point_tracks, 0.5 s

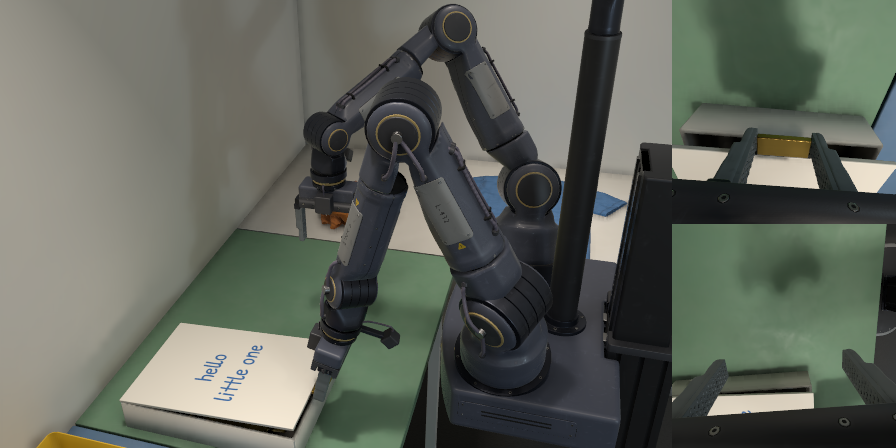R -9 27 1449, 4 86 51, 95 12 -27, 110. L -19 281 1292, -19 81 56, -30 49 -82, 50. Base. Camera 984, -3 -86 -50
0: (328.1, 182.8, 1.388)
1: (299.8, 232.4, 1.467)
2: (362.1, 240.7, 1.431)
10: (337.5, 332.3, 1.225)
11: (318.0, 395.0, 1.263)
12: (330.4, 368.6, 1.321)
base: (0.000, 0.000, 0.000)

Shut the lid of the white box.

0: (328.1, 182.7, 1.388)
1: (299.8, 232.4, 1.467)
2: (362.1, 240.6, 1.431)
10: (337.2, 342.3, 1.236)
11: (319.9, 403.7, 1.276)
12: (331.3, 378.6, 1.330)
